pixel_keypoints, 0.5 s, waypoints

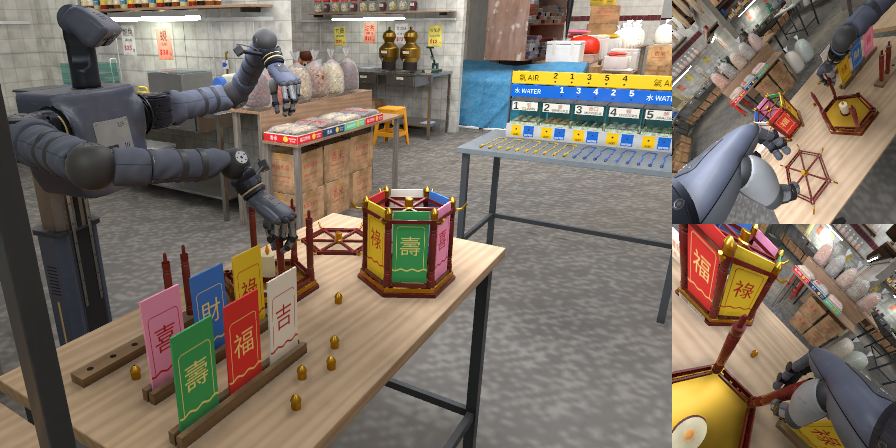R -129 53 1314, 1 94 34, 93 12 -36, 11, tips 15 28 124, 24 54 126, 7 55 126, -10 42 58, -22 41 53. L -159 -337 1640, 1 94 34, -62 -27 74, 40, tips 15 -19 125, 24 -75 126, 6 -74 125, -10 -40 66, -22 -39 59. Base. Camera 652, -1 -94 -34

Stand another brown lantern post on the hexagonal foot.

R446463500443534498451536502t500505499i500499500m499494497r500500502l501500501 L444267500t500500500i500500500m500500500r500500499l500500500 B500500500
